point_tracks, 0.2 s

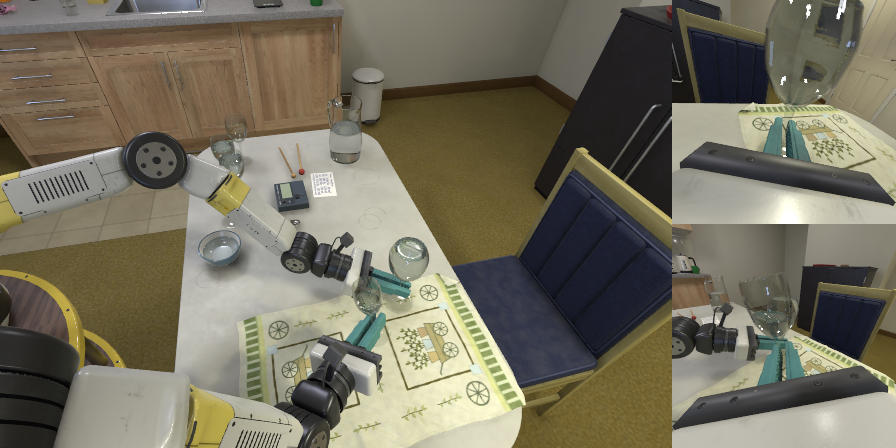R 76 182 675, 50 -40 77, 86 15 -49, 8. L 161 154 838, 94 33 5, -21 69 -69, 9. Camera 752, 1 -71 -71
0: (344.3, 363.4, 0.583)
1: (368.1, 317.0, 0.682)
2: (381.8, 321.2, 0.668)
10: (355.7, 271.5, 0.832)
11: (403.0, 293.2, 0.828)
12: (403.9, 283.2, 0.848)

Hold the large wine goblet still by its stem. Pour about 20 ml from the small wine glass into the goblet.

0: (322.1, 371.7, 0.589)
1: (344.9, 322.6, 0.690)
2: (357.2, 326.7, 0.680)
10: (355.6, 271.4, 0.832)
11: (402.9, 292.6, 0.829)
12: (403.8, 283.4, 0.848)
